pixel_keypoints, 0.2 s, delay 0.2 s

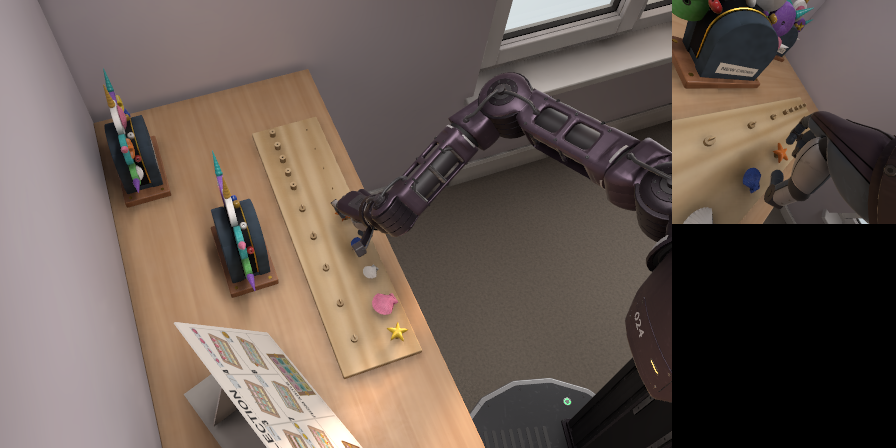R 32 3 1334, 4 43 90, -68 -65 34, 25, tips 13 14 90, 13 65 92, 5 37 62, -8 34 56, -18 33 50. Base. Camera 1215, 0 -54 -84

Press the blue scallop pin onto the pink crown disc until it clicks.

R524467521528528513515499518t500500500i500500500m500500500r501500500l500500500 B500500500
